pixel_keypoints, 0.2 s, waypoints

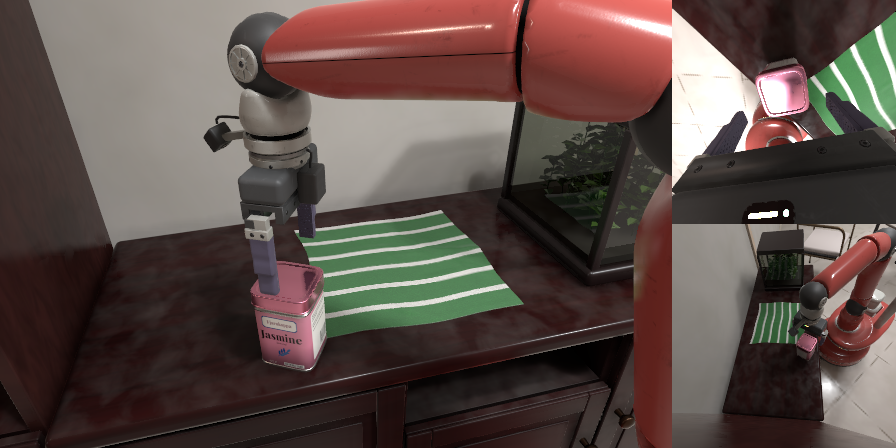R -55 35 543, 4 87 50, 29 -49 82, 110. Camera 1030, -4 -86 -50

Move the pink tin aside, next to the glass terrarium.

R438406507426594507468505506
